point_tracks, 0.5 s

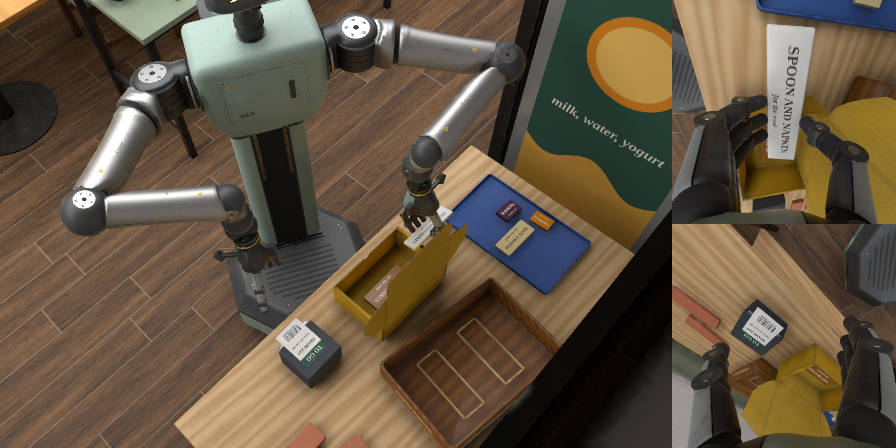R -172 149 1612, 22 71 67, 1 -69 72, 126, tips 0 -75 145, 23 74 147, 0 74 147, -23 74 147. L 239 9 1742, 19 63 75, 69 46 -56, 36, tips 0 27 144, 23 -27 147, 0 -27 147, -23 -26 147. Base. Camera 1646, -5 -52 -85
0: (251.1, 250.4, 1.531)
1: (263.2, 306.3, 1.559)
2: (268.1, 261.6, 1.665)
3: (0.000, -0.075, 0.145)
4: (0.023, 0.074, 0.147)
5: (0.000, 0.074, 0.147)
6: (-0.023, 0.074, 0.147)
10: (420.5, 196.7, 1.652)
11: (432.5, 231.4, 1.726)
12: (416.5, 221.6, 1.758)
13: (0.000, 0.027, 0.144)
14: (0.023, -0.027, 0.147)
15: (0.000, -0.027, 0.147)
16: (-0.023, -0.026, 0.147)
base: (0.000, 0.000, 0.000)

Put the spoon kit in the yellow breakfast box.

0: (251.0, 250.5, 1.531)
1: (263.1, 306.4, 1.559)
2: (268.0, 261.7, 1.664)
10: (392.1, 231.6, 1.619)
11: (398.3, 262.7, 1.705)
12: (386.7, 253.8, 1.725)
13: (0.000, 0.021, 0.143)
14: (0.023, -0.025, 0.146)
15: (0.000, -0.023, 0.146)
16: (-0.023, -0.023, 0.146)
